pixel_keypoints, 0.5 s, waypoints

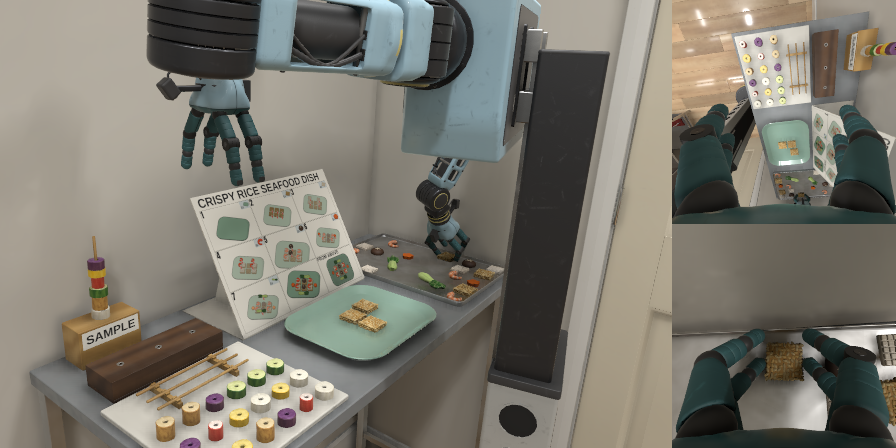R 324 74 1575, 34 67 66, 75 23 -62, 38, tips 19 -27 131, 19 27 130, -19 30 131, -19 -30 131. L -168 -84 809, -4 95 30, -70 -24 67, 112, tips 19 66 131, 19 -66 131, -19 -66 131, -19 66 131. Base. Camera 560, 4 -95 -30

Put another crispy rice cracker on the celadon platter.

R604482496603521497623530494t500499500i500501500m500498501r500502500 L383287500362402501412425501 B500500500
